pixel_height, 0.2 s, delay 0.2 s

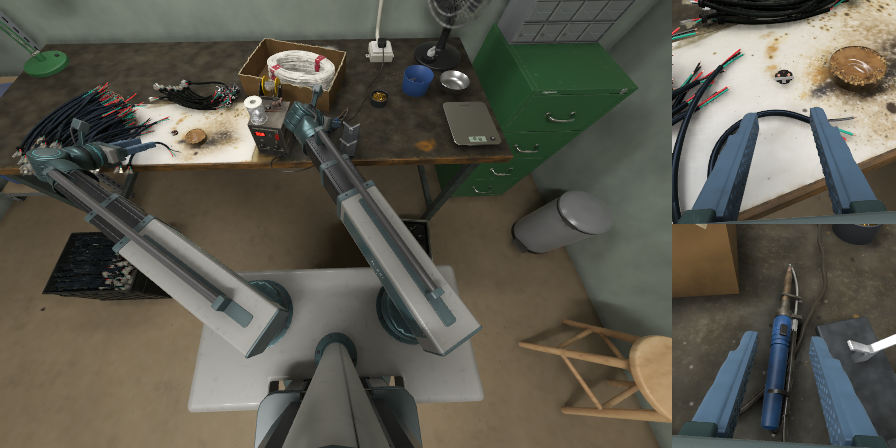R -15 591 672, 36 64 68, 89 -1 -46, 44. L -634 567 547, 23 54 81, 96 0 -27, 44. Camera 628, 0 91 41, 100 0 0

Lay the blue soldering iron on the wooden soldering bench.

R330125020490499505500 L143142061500500500500
